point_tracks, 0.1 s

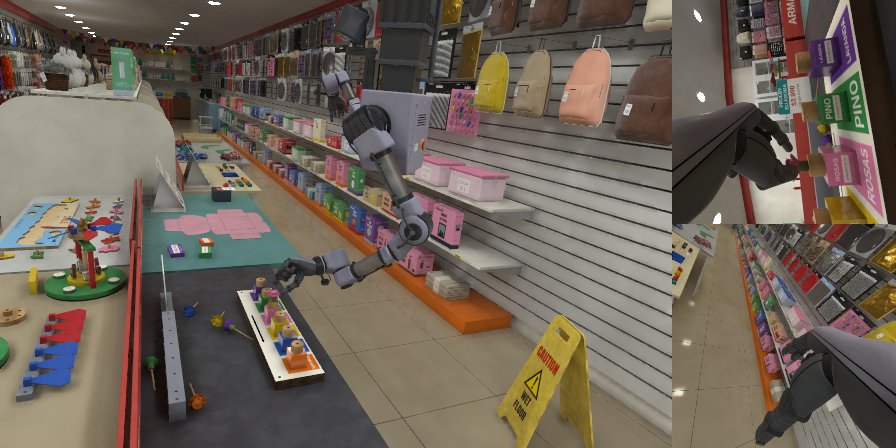R -7 -570 2387, 6 90 43, 25 -43 87, 96, tips 15 -12 123, 26 105 124, 5 106 125, -16 106 122, -40 102 103. L -182 206 1436, -49 60 -64, 86 44 -25, 9, tips 15 -29 125, 22 -62 126, 5 -44 66, -12 -42 59, -27 -39 54. Base. Camera 745, 8 -96 -28
0: (332.3, 93.4, 2.335)
1: (330.8, 118.9, 2.337)
2: (336.3, 114.0, 2.437)
3: (0.015, -0.012, 0.123)
4: (0.026, 0.105, 0.124)
5: (0.005, 0.106, 0.125)
6: (-0.016, 0.106, 0.122)
7: (-0.040, 0.102, 0.103)
10: (298.6, 262.6, 1.512)
11: (282.2, 289.2, 1.432)
12: (274.7, 284.8, 1.440)
13: (0.015, -0.029, 0.125)
14: (0.022, -0.062, 0.126)
15: (0.005, -0.044, 0.066)
16: (-0.012, -0.042, 0.059)
17: (-0.027, -0.039, 0.054)
base: (0.000, 0.000, 0.000)

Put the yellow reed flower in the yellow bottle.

0: (332.2, 93.5, 2.335)
1: (330.8, 118.9, 2.337)
2: (336.3, 114.0, 2.437)
10: (293.4, 251.3, 1.501)
11: (280.5, 281.8, 1.431)
12: (269.4, 276.0, 1.438)
13: (0.015, -0.020, 0.124)
14: (0.023, -0.072, 0.126)
15: (0.005, -0.044, 0.073)
16: (-0.012, -0.041, 0.064)
17: (-0.027, -0.038, 0.058)
